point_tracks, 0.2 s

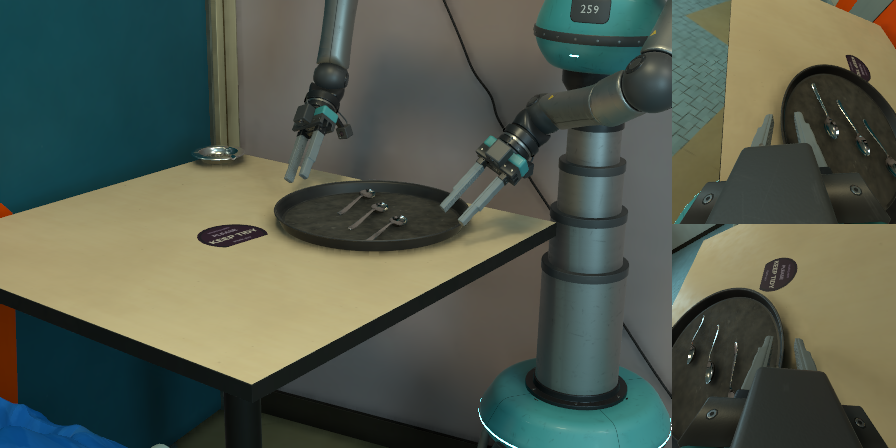R -72 -95 2097, -28 85 -44, -69 14 71, 30. L 202 -22 1868, -68 73 -11, -68 -56 47, 30. Camera 1386, 0 -95 -32
0: (314.6, 120.9, 2.150)
1: (305.5, 170.3, 2.079)
2: (287.7, 175.0, 2.115)
10: (502.3, 158.4, 1.881)
11: (444.3, 201.7, 1.880)
12: (466.3, 218.4, 1.856)

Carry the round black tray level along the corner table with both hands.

0: (314.8, 120.7, 2.150)
1: (305.7, 170.2, 2.079)
2: (287.8, 174.9, 2.115)
10: (502.1, 158.5, 1.881)
11: (444.1, 201.9, 1.879)
12: (466.1, 218.6, 1.856)
